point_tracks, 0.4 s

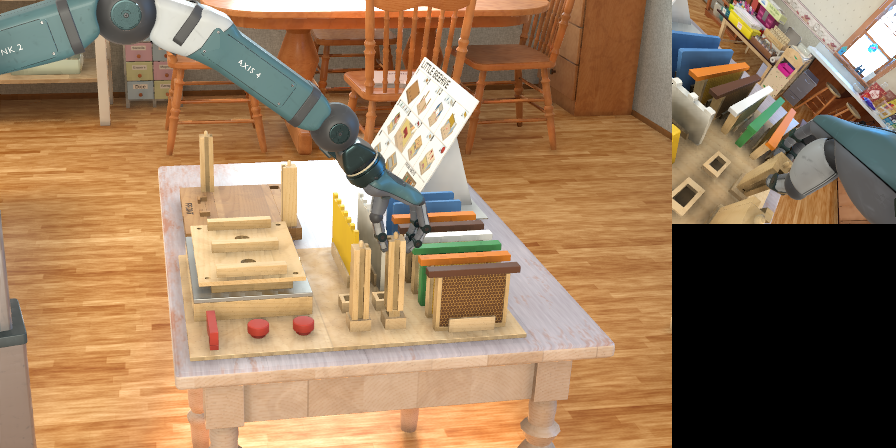R 99 32 1683, -3 93 38, 98 -5 20, 21, tips 15 29 124, 24 66 125, 6 65 125. Base. Camera 804, 2 -93 -37
0: (399.3, 173.3, 1.637)
1: (383.1, 242.9, 1.679)
2: (407.5, 241.5, 1.687)
3: (0.015, 0.029, 0.124)
4: (0.024, 0.066, 0.125)
5: (0.006, 0.065, 0.125)
base: (0.000, 0.000, 0.000)

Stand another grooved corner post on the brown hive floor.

0: (401.0, 126.9, 1.609)
1: (389.0, 198.7, 1.652)
2: (404.8, 198.0, 1.657)
3: (0.016, 0.042, 0.121)
4: (0.023, 0.060, 0.124)
5: (0.006, 0.058, 0.123)
base: (0.000, 0.000, -0.001)
